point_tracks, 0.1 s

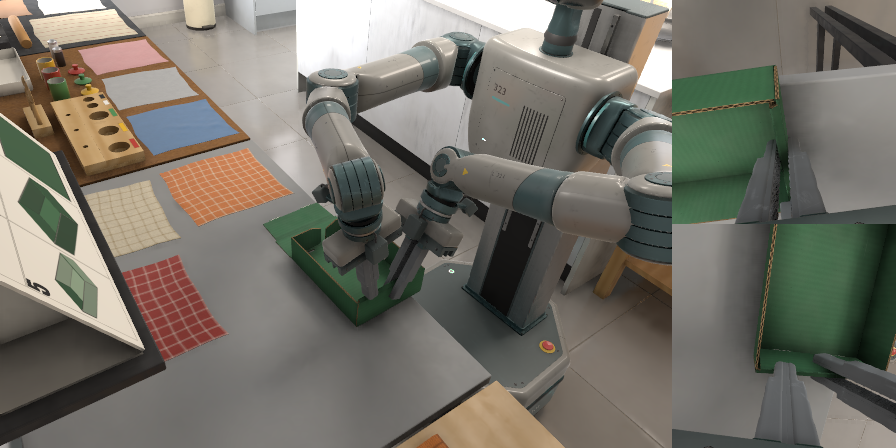R 61 120 939, 12 69 72, 79 -51 35, 0. L 109 125 991, -39 85 35, 60 52 -60, 10. Base. Camera 1549, 4 -77 -64
0: (363.1, 245.7, 0.853)
1: (364.5, 292.1, 0.936)
2: (373.0, 286.0, 0.943)
10: (419.8, 235.6, 0.948)
11: (397.1, 293.2, 0.982)
12: (386.6, 283.7, 1.000)
base: (0.000, 0.000, 0.000)

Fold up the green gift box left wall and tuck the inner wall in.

0: (362.2, 249.4, 0.859)
1: (363.7, 295.1, 0.942)
2: (372.2, 288.9, 0.949)
10: (418.8, 236.2, 0.949)
11: (396.2, 293.4, 0.983)
12: (386.4, 284.6, 1.000)
